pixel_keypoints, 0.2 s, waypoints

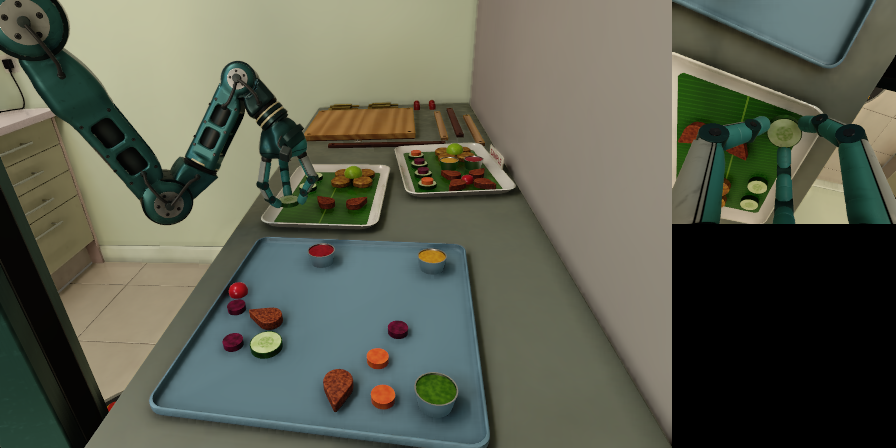R -98 -57 923, 6 89 45, -94 -10 32, 39, tips 0 -28 152, 24 14 152, -24 14 152. Base. Camera 427, -6 -89 -46

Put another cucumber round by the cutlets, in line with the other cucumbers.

R448377534464458537444456529t500505498i493496497m508496497 B500500500
